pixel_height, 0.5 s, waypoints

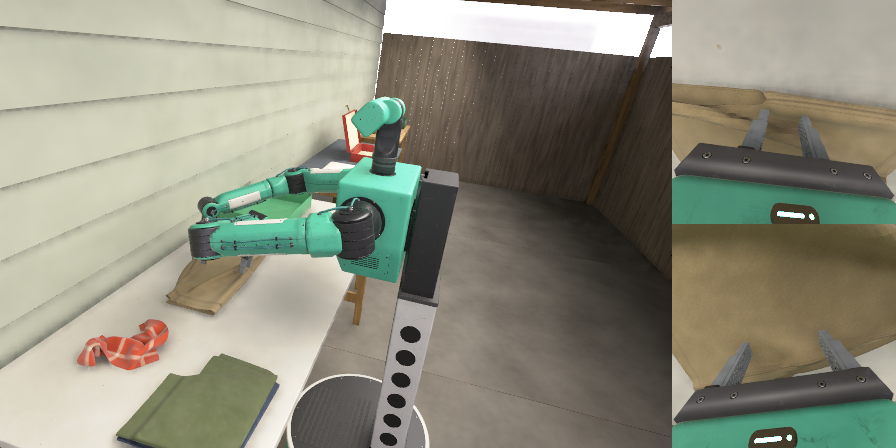R -431 804 1409, 1 100 1, -26 1 -97, 90. L -277 803 1337, -20 98 5, -27 0 -96, 41. Base. Camera 845, 4 40 92, 100 -10 0

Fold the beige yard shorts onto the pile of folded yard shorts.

R210258023 L245271021500500500500 B500500500
